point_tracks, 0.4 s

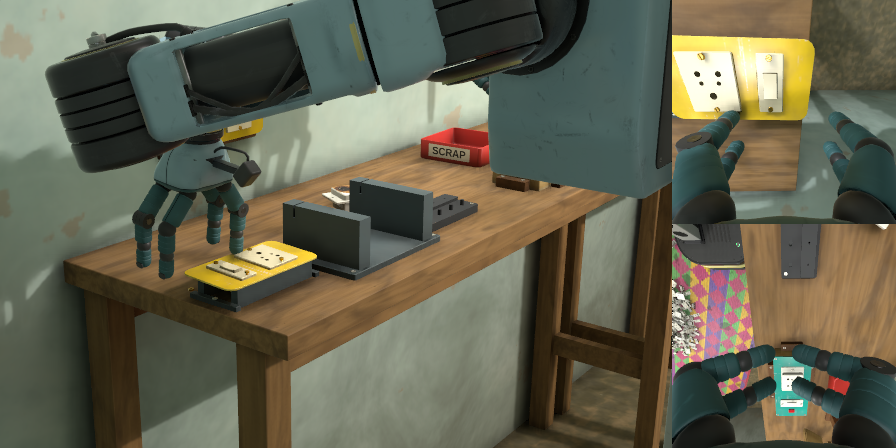R 259 -175 1502, 0 95 31, -79 -19 59, 14, tips 19 -15 109, 19 15 109, -19 15 109, -19 -15 110. L -165 29 1162, -9 93 35, -62 22 -75, 93, tips 19 54 131, 19 -55 132, -19 -54 131, -19 54 131. Base. Camera 434, 0 -95 -31
0: (514.7, 21.8, 1.466)
1: (520.5, 105.6, 1.493)
2: (500.1, 102.8, 1.512)
3: (0.019, -0.015, 0.109)
4: (0.019, 0.015, 0.109)
5: (-0.019, 0.015, 0.109)
6: (-0.019, -0.015, 0.110)
10: (194.4, 147.6, 1.120)
11: (152.8, 260.8, 1.119)
12: (224.9, 236.7, 1.204)
13: (0.019, 0.054, 0.131)
14: (0.019, -0.055, 0.132)
15: (-0.019, -0.054, 0.131)
16: (-0.019, 0.054, 0.131)
base: (0.000, 0.000, 0.000)

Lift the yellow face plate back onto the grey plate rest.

0: (515.3, 21.6, 1.465)
1: (520.8, 105.4, 1.492)
2: (500.6, 102.6, 1.512)
5: (-0.019, 0.016, 0.109)
10: (199.9, 141.4, 1.115)
11: (150.0, 250.9, 1.128)
12: (246.3, 235.0, 1.187)
13: (0.019, 0.055, 0.131)
14: (0.019, -0.061, 0.131)
15: (-0.019, -0.055, 0.131)
16: (-0.019, 0.055, 0.131)
base: (0.001, 0.000, -0.001)
